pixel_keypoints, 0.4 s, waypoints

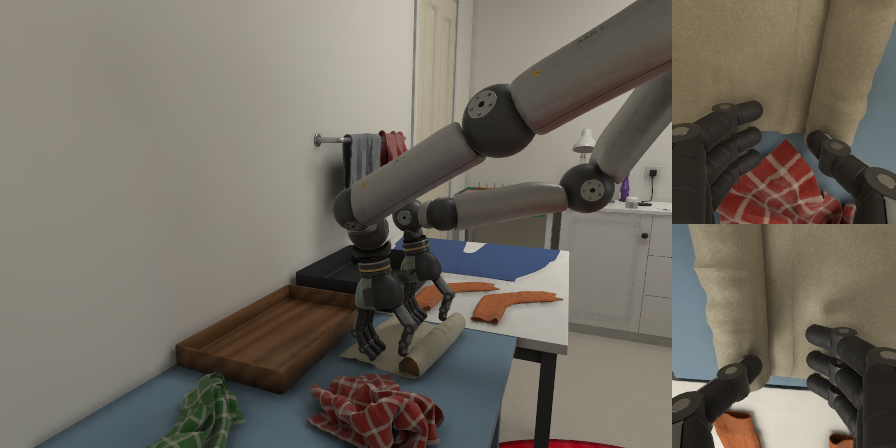R 216 207 1067, 22 97 7, -84 15 51, 35, tips 0 -27 144, 23 26 147, 0 26 147, -23 26 146. L 101 238 901, 18 98 10, 86 -10 -51, 36, tips 0 28 145, 23 -26 147, 0 -26 147, -23 -26 147. Camera 448, 0 -98 -19

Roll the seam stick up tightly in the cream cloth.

R576567507604640502579644506t500499501i500499500m500500500r500500500 L540606505570693497546696495t500500500i500499500m500500500r500500500
